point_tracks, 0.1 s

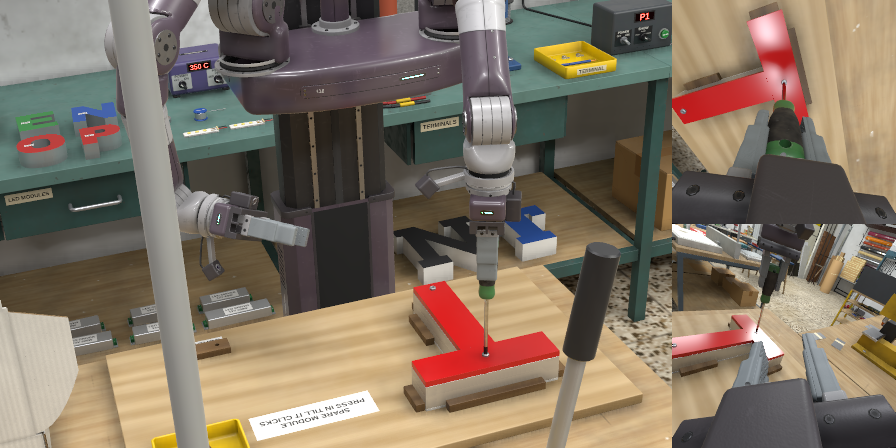R -64 18 1596, 91 21 -36, -36 -5 -93, 38. L 221 60 1519, 5 90 44, -16 44 -88, 32. Base. Camera 1854, -5 -89 -46
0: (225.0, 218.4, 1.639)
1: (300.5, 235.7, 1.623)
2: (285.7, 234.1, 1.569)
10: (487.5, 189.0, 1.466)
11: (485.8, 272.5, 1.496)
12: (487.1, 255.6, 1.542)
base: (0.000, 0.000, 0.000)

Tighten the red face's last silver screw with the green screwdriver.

0: (225.0, 218.7, 1.639)
1: (300.6, 236.0, 1.623)
2: (285.7, 234.3, 1.568)
10: (487.3, 190.8, 1.466)
11: (482.7, 268.5, 1.512)
12: (489.5, 262.8, 1.526)
